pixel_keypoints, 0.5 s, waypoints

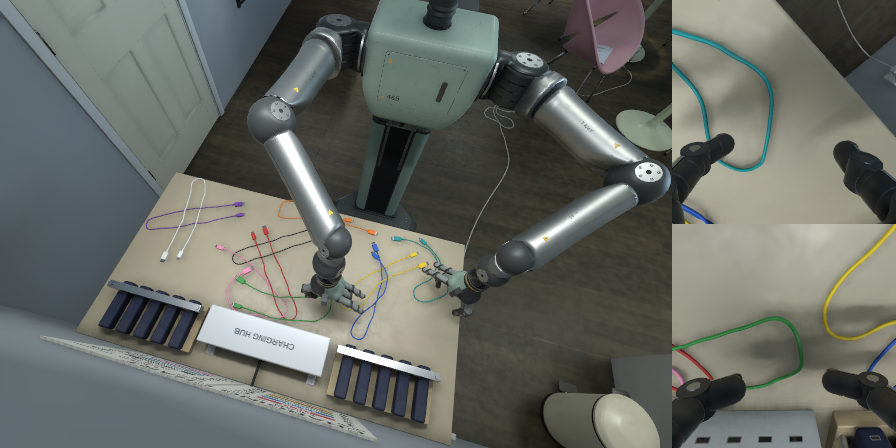R -28 220 905, -5 56 83, 99 16 -5, 50, tips 0 -35 131, 23 103 129, 0 33 132, -23 102 129. L 338 225 931, -16 49 86, 43 82 -38, 73, tips 0 46 145, 23 -102 130, 0 -44 147, -23 -102 129. Base. Camera 966, 5 -46 -89

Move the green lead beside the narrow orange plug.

R485578497474601497494606498t500505498i500500499m500495498r500500500 L630590500619632498600586502t500500500i500499499m500500500r500500500 B500500500
